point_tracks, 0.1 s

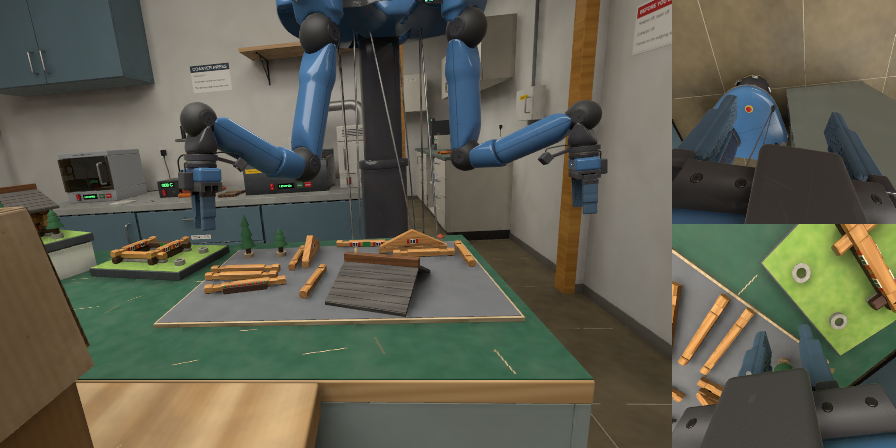R -294 -1 796, 0 99 15, -68 -11 73, 32. L 636 -47 915, 13 98 17, -37 21 -91, 94. Base. Camera 271, -7 -97 -23
0: (200.6, 168.3, 0.778)
1: (208.3, 224.1, 0.777)
2: (198.8, 221.5, 0.815)
10: (582.6, 157.3, 0.895)
11: (589.4, 208.3, 0.864)
12: (577.6, 201.1, 0.967)
base: (0.000, 0.000, 0.000)

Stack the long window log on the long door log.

0: (225.5, 166.5, 0.775)
1: (230.9, 222.6, 0.768)
2: (223.4, 220.3, 0.810)
10: (582.6, 157.3, 0.895)
11: (589.4, 208.2, 0.864)
12: (577.6, 201.2, 0.967)
